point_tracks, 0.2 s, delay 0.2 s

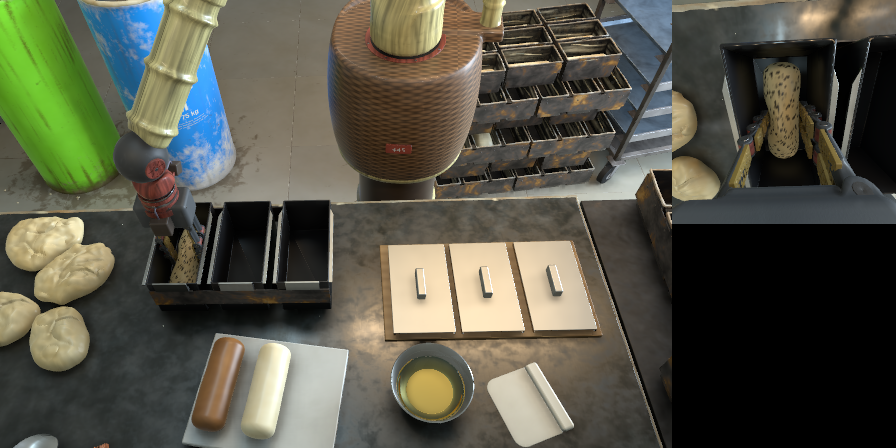R -291 61 1096, 5 60 80, 100 -2 -5, 47. Camera 946, -4 -60 -80
0: (169.3, 216.8, 1.001)
1: (170.1, 254.3, 1.098)
2: (203.7, 253.7, 1.095)

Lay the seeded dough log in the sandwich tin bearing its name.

0: (156.4, 189.5, 0.938)
1: (158.4, 231.8, 1.035)
2: (194.1, 231.1, 1.032)
